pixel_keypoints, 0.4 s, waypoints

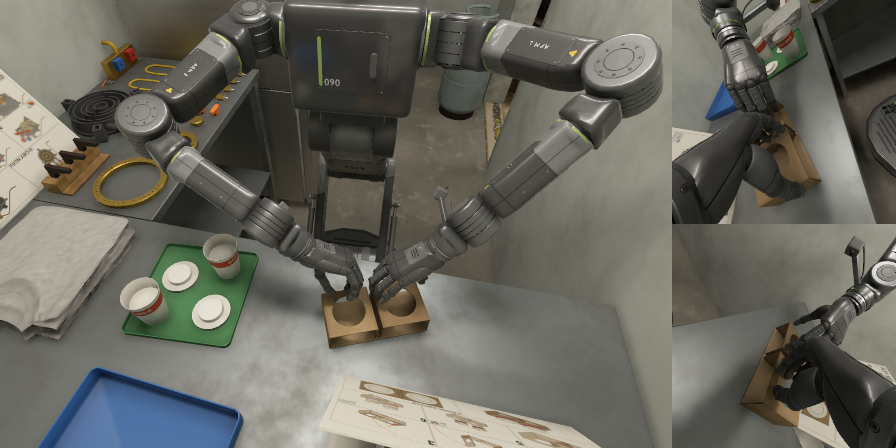R 8 137 790, 15 85 50, 98 -19 4, 16, tips 13 31 124, 21 62 126, 4 62 125, -13 63 122, -28 65 109. L 135 126 801, 1 66 75, 99 -13 11, 85, tips 15 2 124, 21 -99 124, 5 -98 123, -13 -96 121, -28 -97 106. Base. Camera 763, 0 -65 -76

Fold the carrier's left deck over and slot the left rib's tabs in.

R494528504493602505512596505t505498501i500500500m500500500r500500500l500500500 L570535497588578496542591503t499499500i499507501m498503503r500500500l500500500 B500500500
